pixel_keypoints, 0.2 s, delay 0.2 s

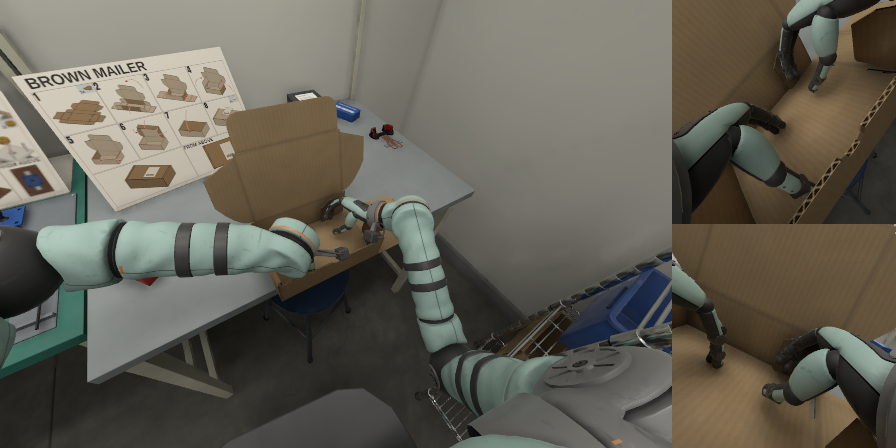R -8 -2 603, -59 51 62, -44 -85 28, 27, tips 13 19 105, 18 59 105, 4 59 105. L -61 73 552, 11 63 77, 24 73 -64, 78, tips 13 6 104, 18 -84 105, 3 -86 105. Base. Head -22 40. Camera 1296, 7 -63 -77

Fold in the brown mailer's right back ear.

R545431425515500416502468430t500493499i500506500m500509500 L461497513476578502469522512t500499500i500501500m500500501 B500500500
